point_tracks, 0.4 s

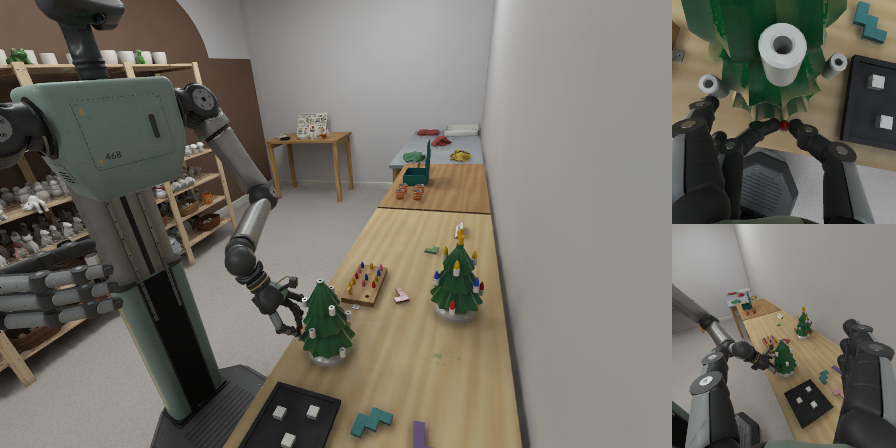R -321 55 413, 73 -25 64, 69 28 -67, 126, tips 0 -75 145, 23 74 147, 0 74 147, -23 74 147. L -106 278 848, 58 79 22, -24 42 -88, 8, tips 0 14 145, 23 -79 145, 0 -12 146, -23 -78 145. Base. Camera 688, -9 -90 -42
0: (-48.2, 302.5, 0.336)
1: (81.4, 246.5, 0.462)
2: (100.4, 288.4, 0.364)
3: (0.000, -0.075, 0.145)
4: (0.023, 0.074, 0.147)
5: (0.000, 0.074, 0.147)
6: (-0.023, 0.074, 0.147)
10: (267.5, 293.4, 0.822)
11: (293.5, 330.2, 0.836)
12: (297.1, 322.9, 0.860)
13: (0.000, 0.014, 0.145)
14: (0.023, -0.079, 0.145)
15: (0.000, -0.012, 0.146)
16: (-0.023, -0.078, 0.145)
base: (0.000, 0.000, 0.000)

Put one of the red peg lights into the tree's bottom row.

0: (-48.3, 302.2, 0.336)
1: (81.5, 246.4, 0.462)
2: (100.4, 288.3, 0.364)
10: (267.6, 293.4, 0.822)
11: (293.5, 330.4, 0.835)
12: (297.3, 322.6, 0.861)
13: (0.000, 0.015, 0.145)
15: (0.000, -0.013, 0.146)
